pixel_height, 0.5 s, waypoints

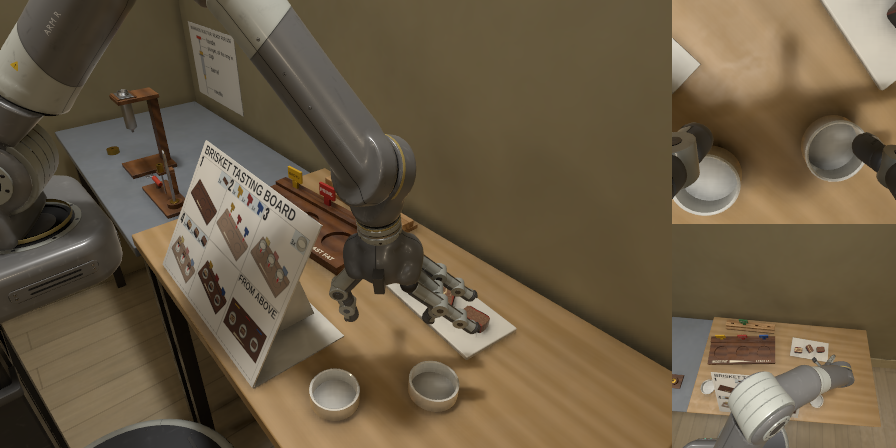R 78 527 552, 14 98 14, 98 -11 -17, 101, tips 0 -64 176, 30 124 158, 0 61 178, -30 124 158. Base. Camera 651, -1 54 84, 100 1 0

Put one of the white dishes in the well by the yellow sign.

R334366081509521506501t500500500i500501498m500500500r500501499 B500500500
